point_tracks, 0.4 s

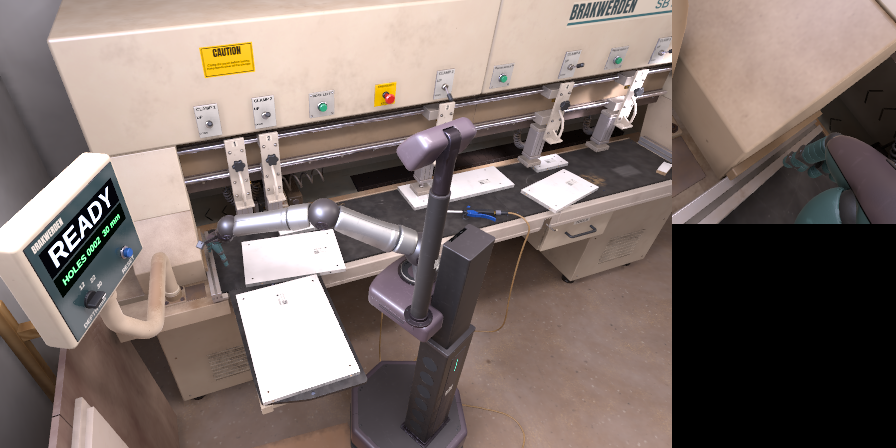R -447 121 1731, 1 76 65, -68 -47 56, 96, tips 15 -12 123, 21 101 126, 4 107 125, -13 107 122, -28 104 102. Base. Camera 1327, 0 -77 -64
0: (211.0, 231.1, 1.653)
1: (225.4, 262.7, 1.698)
2: (209.0, 247.2, 1.764)
3: (0.015, -0.012, 0.123)
4: (0.021, 0.101, 0.126)
5: (0.004, 0.107, 0.125)
6: (-0.013, 0.107, 0.122)
7: (-0.028, 0.104, 0.102)
base: (0.000, 0.000, 0.000)

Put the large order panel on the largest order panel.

0: (223.0, 233.5, 1.717)
1: (236.0, 264.9, 1.753)
2: (228.1, 247.4, 1.837)
4: (0.020, 0.106, 0.124)
